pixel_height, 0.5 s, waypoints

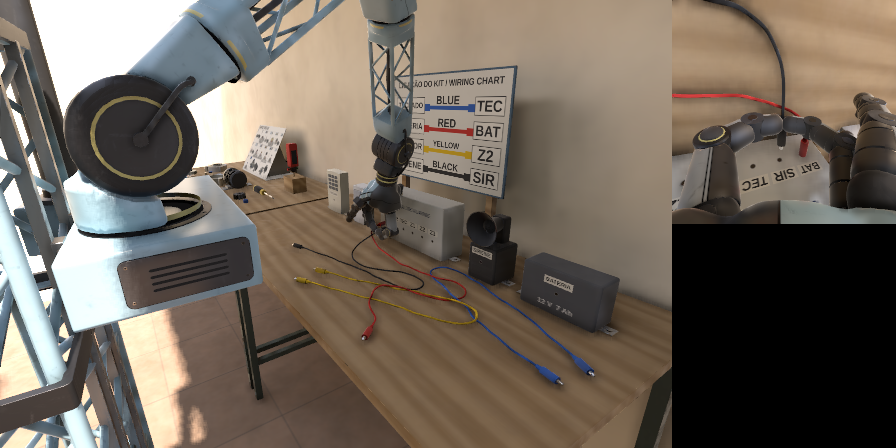R 99 408 1048, -14 94 30, -51 -33 80, 0, tips 0 -13 158, 30 98 175, 0 7 160, -30 95 176. Camera 451, -2 34 94, 100 5 0

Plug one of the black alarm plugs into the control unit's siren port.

R382230043500499499500t500516490i500500500m500476483r500499501
